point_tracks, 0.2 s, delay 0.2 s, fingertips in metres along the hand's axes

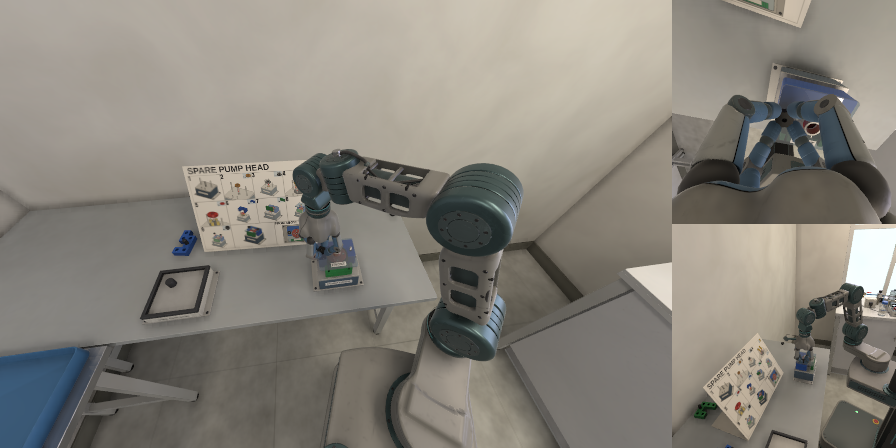R -44 72 656, -1 66 75, 91 31 -26, 19, tips 0 -18 157, 19 0 156, 0 20 157, -19 0 156. Base. Head 12 49. Camera 1540, 0 -66 -75
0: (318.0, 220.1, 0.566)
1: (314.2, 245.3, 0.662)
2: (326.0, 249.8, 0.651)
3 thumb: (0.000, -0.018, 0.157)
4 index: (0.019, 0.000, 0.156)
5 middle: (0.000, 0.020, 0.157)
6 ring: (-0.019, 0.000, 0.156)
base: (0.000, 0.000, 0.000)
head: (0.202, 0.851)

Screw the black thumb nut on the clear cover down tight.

0: (318.3, 219.6, 0.565)
1: (314.2, 244.9, 0.660)
2: (326.5, 249.5, 0.650)
3 thumb: (0.000, -0.021, 0.157)
4 index: (0.021, 0.000, 0.157)
5 middle: (0.000, 0.022, 0.157)
6 ring: (-0.021, 0.000, 0.157)
